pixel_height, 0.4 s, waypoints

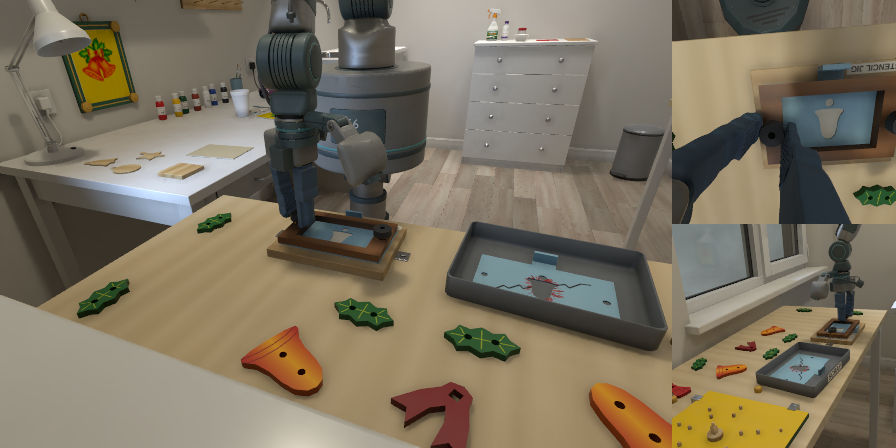R -65 293 586, 1 100 1, 72 0 -69, 28. Base. Camera 340, -2 47 89, 100 3 0

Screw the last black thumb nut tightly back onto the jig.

R296218046500606502497 B500500500
